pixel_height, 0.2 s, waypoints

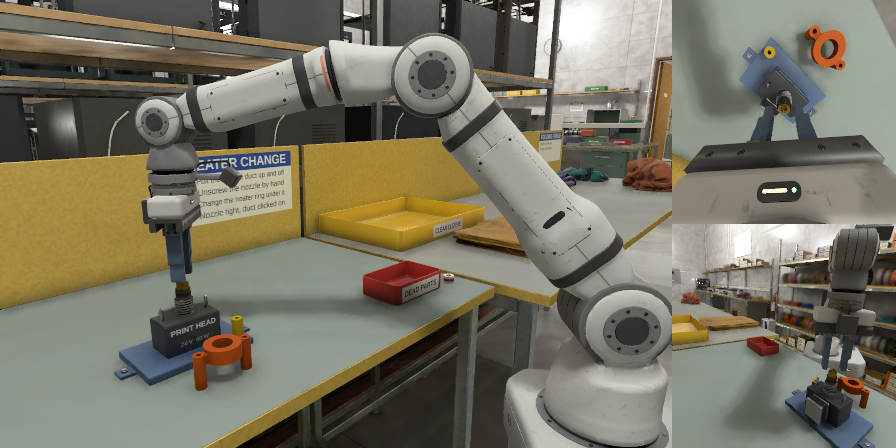R -242 221 670, 0 100 0, 6 0 -100, 30. Base. Camera 358, 0 22 98, 100 1 0

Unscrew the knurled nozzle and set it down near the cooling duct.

R181277124 B500500500
